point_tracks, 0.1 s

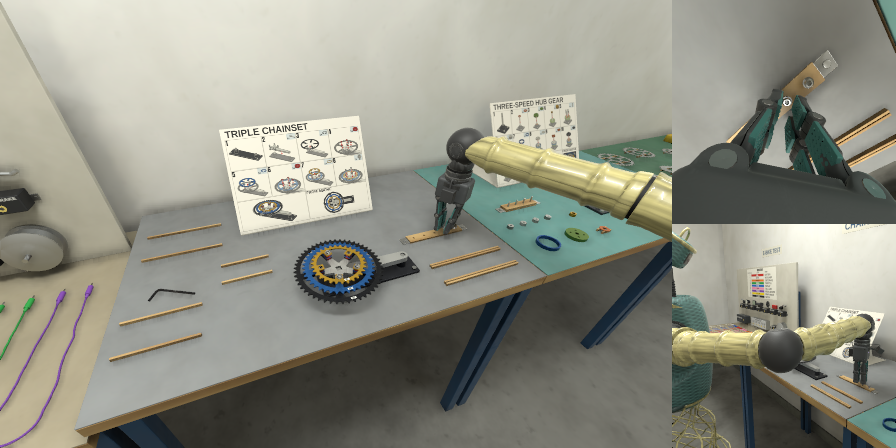R 314 -1 843, 1 81 59, 76 38 -52, 15. Base. Camera 1384, 0 -81 -59
0: (453.7, 185.9, 0.772)
1: (438.1, 220.3, 0.853)
2: (449.9, 224.9, 0.834)
base: (0.000, 0.000, 0.000)

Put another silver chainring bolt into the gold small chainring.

0: (453.6, 187.5, 0.774)
1: (438.2, 221.7, 0.854)
2: (449.6, 226.3, 0.836)
